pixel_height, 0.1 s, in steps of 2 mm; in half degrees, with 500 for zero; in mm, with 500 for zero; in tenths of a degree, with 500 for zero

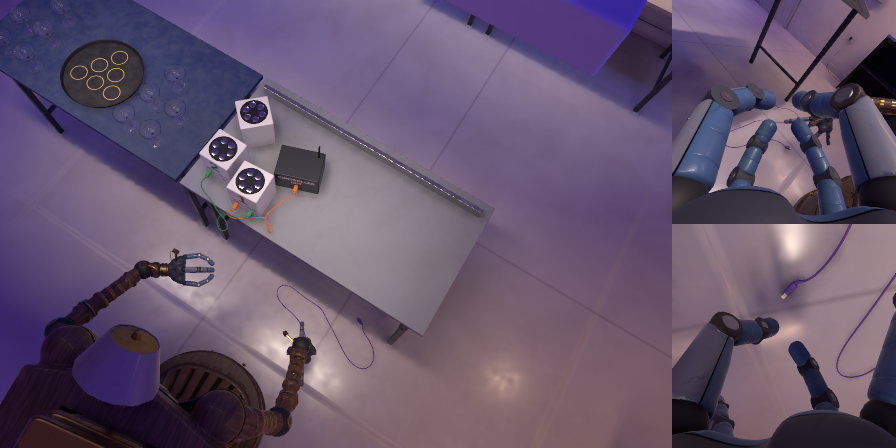R -32 2694 330, 0 100 0, 100 0 1, 24, tips 0 -22 179, 146 0 157, 0 22 179, -144 0 160. L -442 2313 645, 99 15 5, 16 -96 -24, 34, tips 0 27 179, 27 0 179, 0 -27 179, -26 0 178. Base. Camera 2877, 5 93 35, 100 -5 0

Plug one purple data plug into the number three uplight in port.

R301353081500500500499t500501500i501501500m500500500r497500497 L210270272500500500501t500500500i500500500m500500500r499500500 B500500500
